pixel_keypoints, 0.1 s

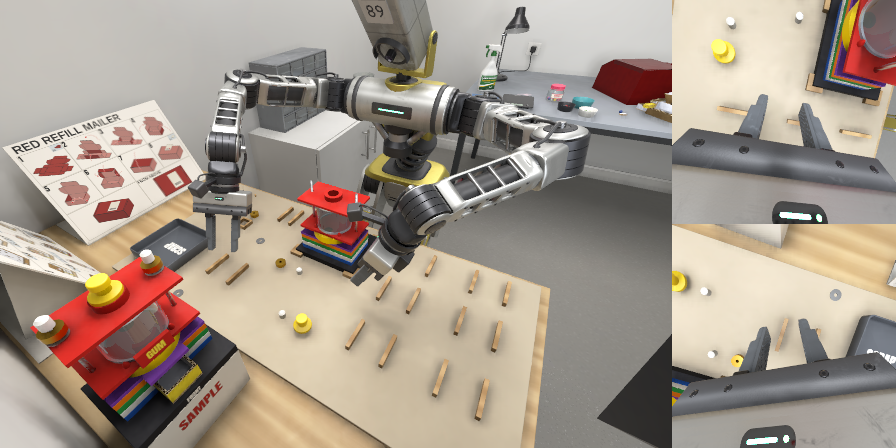R -248 46 693, -9 97 23, -100 -8 -2, 38. L 55 94 629, -37 55 75, 52 -54 66, 42. Base. Camera 1398, -3 -78 -62

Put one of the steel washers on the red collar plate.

R370476520376559499354551516 L557522500 B500500500
